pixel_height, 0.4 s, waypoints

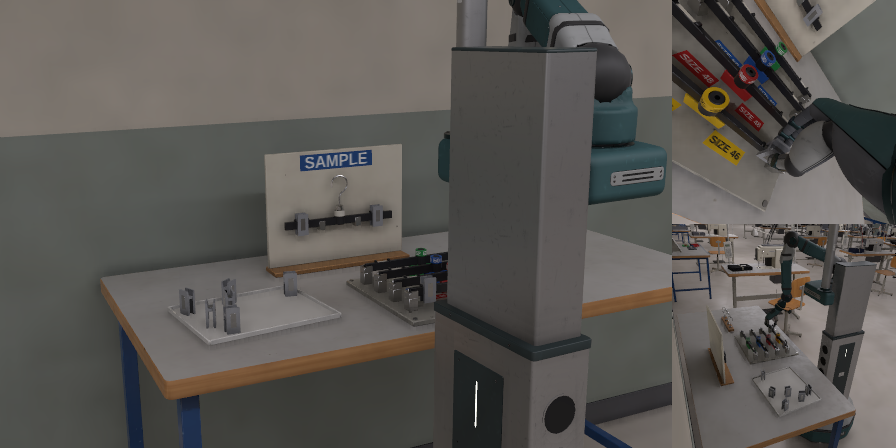R 378 513 1768, 20 98 -4, -35 11 93, 15, tips 14 27 124, 21 56 125, 5 57 124. Base. Camera 593, 0 23 97, 100 1 0

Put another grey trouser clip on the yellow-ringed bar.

R506265072501499500485t502519495i499486494m500494497 B500500500
